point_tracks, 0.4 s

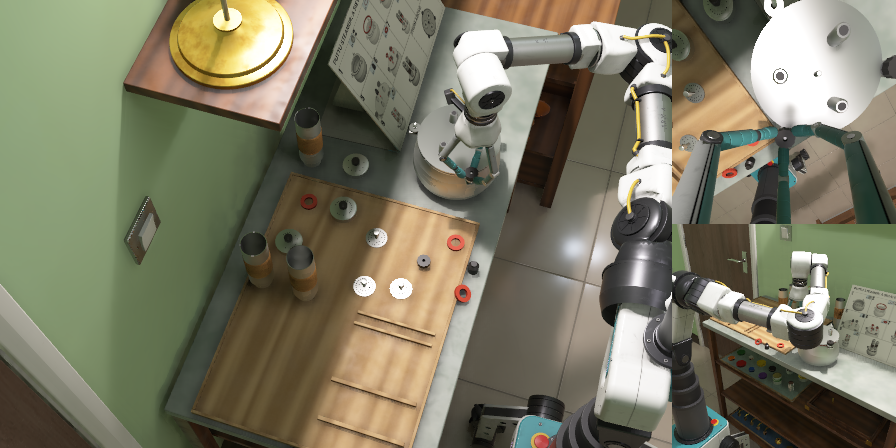R 269 -102 1870, 4 48 88, 99 -12 2, 21, tips 0 -16 198, 16 9 199, -15 8 199. Base. Camera 1747, -4 -47 -88
0: (475.2, 138.3, 1.765)
1: (459.7, 173.2, 1.870)
2: (480.2, 170.6, 1.870)
3: (0.000, -0.016, 0.198)
4: (0.016, 0.009, 0.199)
5: (-0.015, 0.008, 0.199)
base: (0.000, 0.000, 0.000)

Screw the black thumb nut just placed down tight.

0: (475.6, 137.4, 1.765)
1: (465.9, 166.3, 1.876)
2: (474.7, 175.0, 1.866)
3: (0.000, -0.008, 0.196)
4: (0.001, 0.002, 0.194)
5: (-0.004, 0.002, 0.195)
